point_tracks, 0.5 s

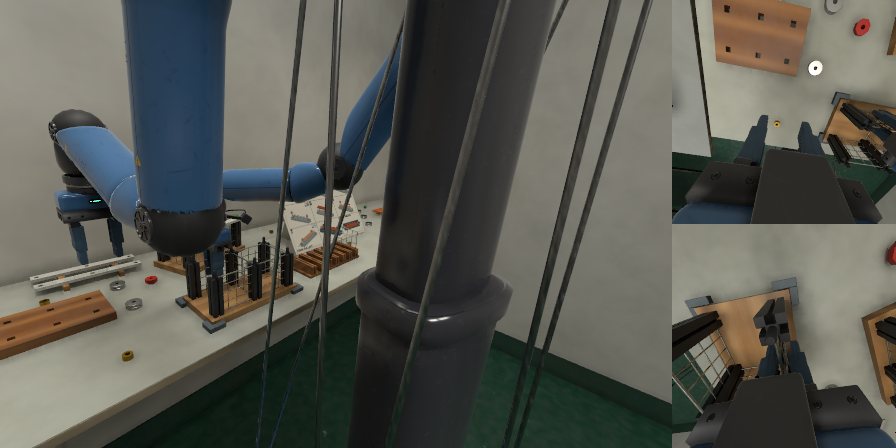R -313 122 783, -7 95 30, -76 -24 61, 19. L -454 56 587, -7 95 29, 65 -18 74, 45. Base. Camera 439, 7 -95 -30
0: (211.0, 226.3, 0.748)
1: (217.5, 273.2, 0.772)
2: (209.7, 268.0, 0.795)
10: (89.3, 190.7, 0.552)
11: (119.4, 247.9, 0.611)
12: (78.5, 256.4, 0.563)
base: (0.000, 0.000, 0.000)

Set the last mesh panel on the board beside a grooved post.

0: (217.8, 193.9, 0.738)
1: (223.7, 242.5, 0.761)
2: (216.5, 237.9, 0.787)
10: (89.4, 190.7, 0.552)
11: (119.4, 247.9, 0.611)
12: (78.5, 256.4, 0.563)
